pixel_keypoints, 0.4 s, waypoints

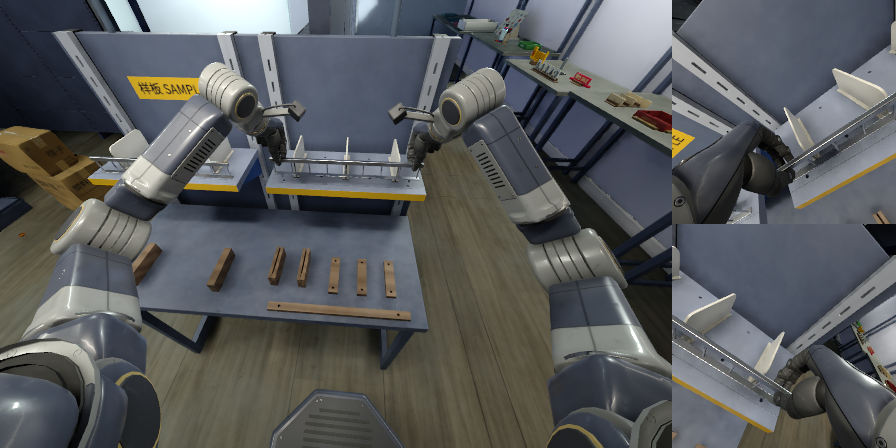R 200 -154 588, 0 61 79, 8 -79 61, 4, tips 15 37 124, 24 56 125, 6 56 125, -10 43 56, -22 42 51. L -149 -173 608, 0 61 79, -7 79 -61, 4, tips 15 -36 124, 23 -55 125, 6 -55 125, -10 -43 56, -22 -41 51. Base. Camera 684, 0 -67 -74

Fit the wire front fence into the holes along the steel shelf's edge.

R591345513577415513576409505t500510497i499495498m499496498r500500500l501499501 L433338512443407513444401505t500490497i499505498m500504498r500500500l501501500 B500500500
